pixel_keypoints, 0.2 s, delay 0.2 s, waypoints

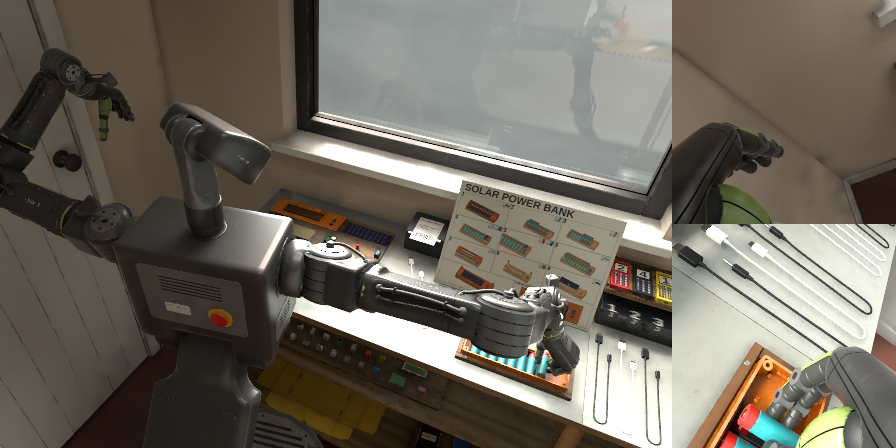R 495 329 1164, -18 65 74, 88 44 -17, 13, tips 14 33 124, 24 61 125, 6 61 125, -10 42 56, -22 41 51. L -575 -256 1291, -3 79 62, -24 59 -77, 96, tips 15 12 123, 21 -106 124, 4 -106 125, -13 -107 122, -28 -104 102. Base. Camera 1006, 3 -79 -62

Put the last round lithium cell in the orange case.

R733671503702704501710711503t501512496i499494498m500493497r500500500l500500500 L270288500 B500500500
